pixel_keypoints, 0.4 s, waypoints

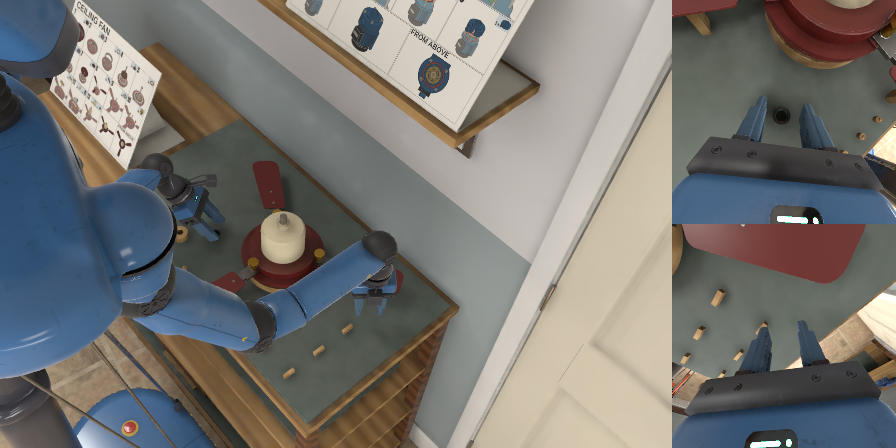R 75 190 1651, -6 63 78, 100 -1 8, 38. L -302 9 1815, 50 61 62, -15 76 -63, 47. Base. Camera 2284, 6 -63 -78

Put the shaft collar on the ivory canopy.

R537578500 L350465508377525507384495507 B500500500
